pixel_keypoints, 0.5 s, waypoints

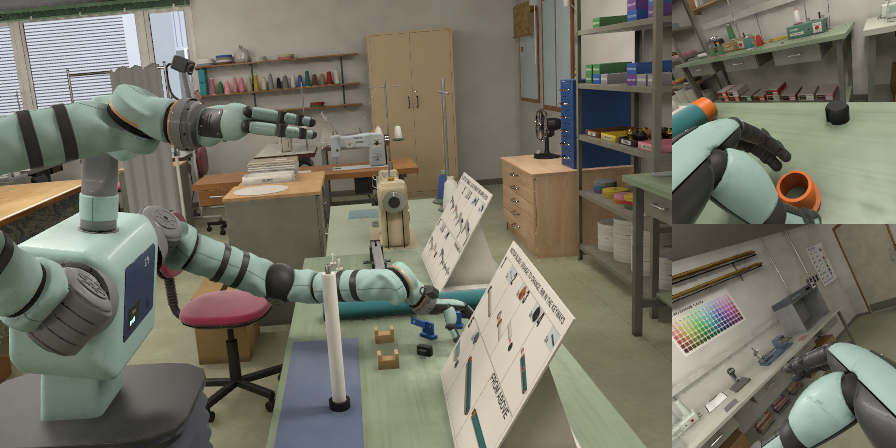R -53 -121 859, 92 6 39, 38 14 -91, 81, tips 13 -10 103, 18 89 104, 3 90 105. L 288 243 1483, 49 86 -15, -70 29 -65, 50, tips 13 -7 105, 17 -71 106, 3 -71 105. Base. Camera 599, -8 -97 -21

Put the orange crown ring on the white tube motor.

R361335500444352500471353500 L604597501622681499643659502t500500500i500500500m500500500 B500500500
